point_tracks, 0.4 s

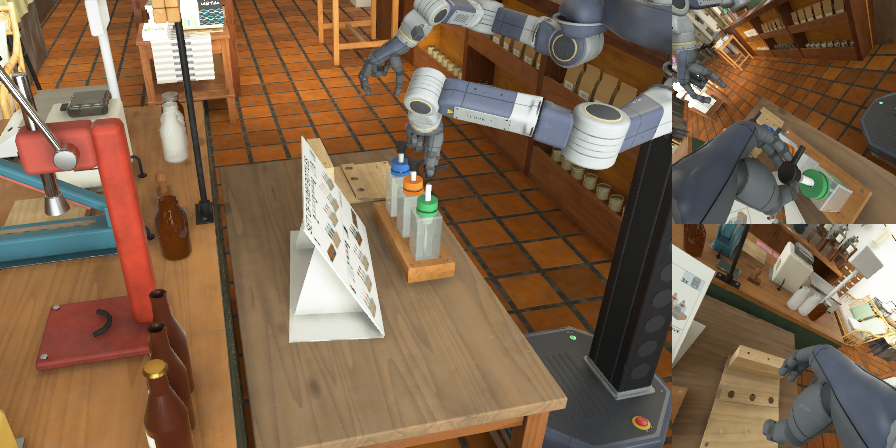R 121 -347 1652, 2 85 52, -99 -6 14, 59, tips 15 10 125, 24 84 125, 6 84 125, -10 40 66, -21 39 59. L 202 -123 1364, 2 85 53, -17 52 -84, 22, tips 16 -28 124, 24 -65 125, 7 -66 125, -10 -42 56, -22 -42 51. Base. Camera 861, -2 -85 -52
0: (382.5, 42.5, 1.590)
1: (396.9, 89.4, 1.647)
2: (366.4, 88.4, 1.657)
3: (0.015, 0.010, 0.125)
4: (0.024, 0.084, 0.125)
5: (0.006, 0.084, 0.125)
6: (-0.010, 0.040, 0.066)
7: (-0.021, 0.039, 0.059)
10: (432.6, 112.4, 1.301)
11: (428.9, 169.7, 1.347)
12: (429.8, 161.0, 1.382)
13: (0.016, -0.028, 0.124)
14: (0.024, -0.065, 0.125)
15: (0.007, -0.066, 0.125)
16: (-0.010, -0.042, 0.056)
17: (-0.022, -0.042, 0.051)
base: (0.000, 0.000, 0.000)

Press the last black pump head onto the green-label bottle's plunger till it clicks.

0: (382.5, 42.5, 1.589)
1: (397.1, 89.4, 1.647)
2: (366.3, 88.5, 1.657)
5: (0.006, 0.085, 0.125)
10: (432.4, 116.0, 1.306)
11: (428.2, 171.4, 1.358)
12: (429.6, 165.8, 1.380)
13: (0.017, -0.043, 0.120)
14: (0.023, -0.058, 0.123)
15: (0.006, -0.057, 0.122)
16: (-0.011, -0.042, 0.057)
17: (-0.021, -0.042, 0.050)
